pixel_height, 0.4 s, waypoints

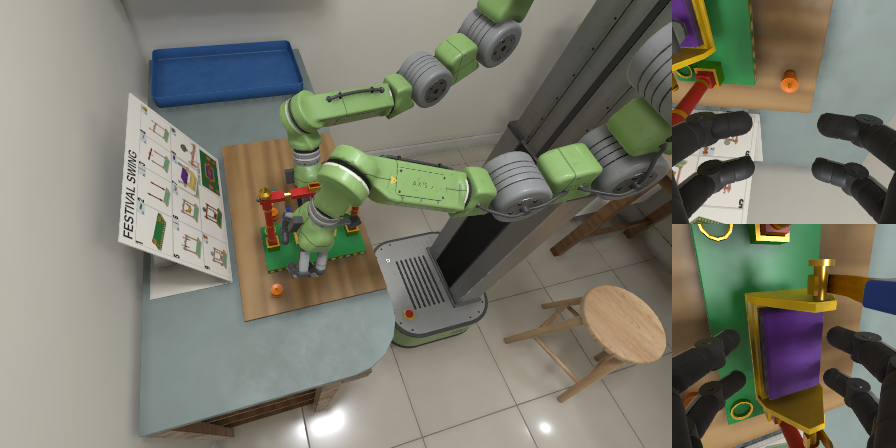R -4 700 474, 11 92 -37, 25 -39 -89, 64, tips 18 -40 146, 18 40 147, -18 40 147, -18 -40 146. L -36 625 325, -34 94 -5, 28 5 -96, 42, tips 18 29 131, 18 -29 131, -18 -29 131, -18 29 131. Base. Camera 813, 6 84 54, 100 -8 0

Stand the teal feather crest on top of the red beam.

R303183147500496501501t500500500i500500500m500500500r500499500 L294254188500500500502t500500500i500500500m500500500r500500500 B500500500
